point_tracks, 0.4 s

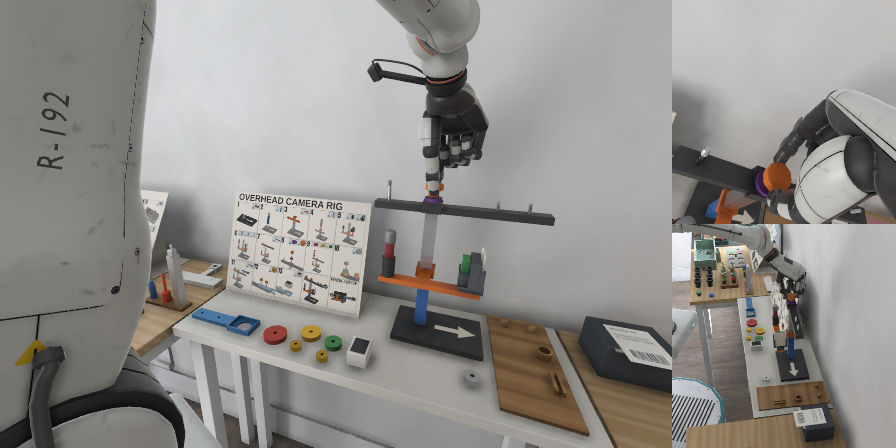R 210 -87 632, -1 95 31, 57 -25 78, 16, tips 16 40 177, 27 91 178, 10 63 99, -14 58 89, -31 58 80. Camera 481, 1 -95 -31
0: (441.3, 121.8, 0.594)
1: (432.0, 183.2, 0.617)
2: (437.3, 180.7, 0.646)
3: (0.016, 0.040, 0.177)
4: (0.027, 0.091, 0.178)
5: (0.010, 0.063, 0.099)
6: (-0.014, 0.058, 0.089)
7: (-0.031, 0.058, 0.080)

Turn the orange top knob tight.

0: (441.1, 121.5, 0.594)
1: (431.4, 183.1, 0.615)
2: (437.5, 180.3, 0.648)
3: (0.022, 0.036, 0.176)
4: (0.022, 0.097, 0.178)
7: (-0.030, 0.058, 0.080)
